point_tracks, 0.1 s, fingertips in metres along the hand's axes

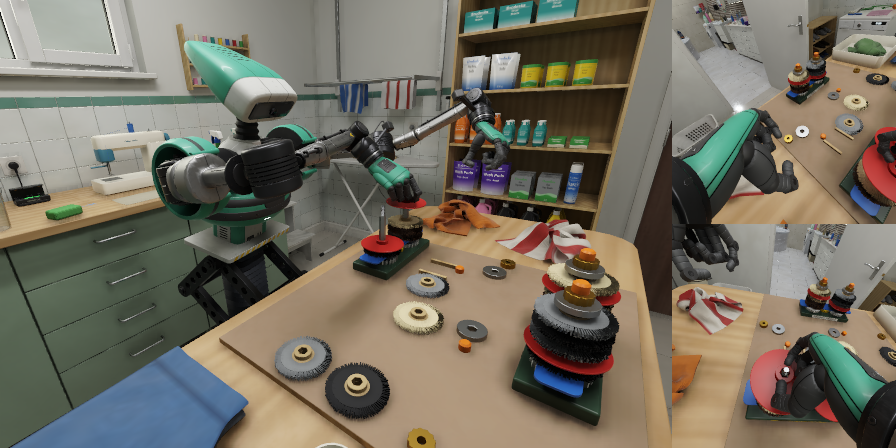R 190 -61 883, 38 76 53, 57 27 -78, 14, tips 17 27 106, 17 67 109, 6 45 63, -10 43 55, -22 42 50. L 375 -141 866, -34 93 13, -46 -29 84, 24, tips 16 -20 107, 16 -74 108, 6 -43 74, -10 -40 66, -21 -39 60. Base. Camera 413, -3 -94 -35
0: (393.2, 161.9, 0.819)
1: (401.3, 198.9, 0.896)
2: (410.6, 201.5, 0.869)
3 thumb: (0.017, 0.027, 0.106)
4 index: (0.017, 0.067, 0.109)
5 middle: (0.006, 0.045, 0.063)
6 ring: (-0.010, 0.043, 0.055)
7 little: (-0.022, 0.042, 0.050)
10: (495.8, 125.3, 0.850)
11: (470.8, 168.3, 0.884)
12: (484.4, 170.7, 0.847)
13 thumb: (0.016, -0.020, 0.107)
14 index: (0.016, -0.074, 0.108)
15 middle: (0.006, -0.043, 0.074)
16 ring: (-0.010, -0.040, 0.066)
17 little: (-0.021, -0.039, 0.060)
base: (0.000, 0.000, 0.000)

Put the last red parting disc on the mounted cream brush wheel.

0: (393.2, 168.2, 0.824)
1: (403.2, 204.9, 0.896)
2: (408.6, 206.6, 0.880)
3 thumb: (0.018, 0.034, 0.103)
4 index: (0.018, 0.058, 0.106)
7 little: (-0.021, 0.042, 0.051)
10: (495.9, 125.3, 0.850)
11: (470.8, 168.3, 0.884)
12: (484.5, 170.8, 0.847)
13 thumb: (0.017, -0.020, 0.107)
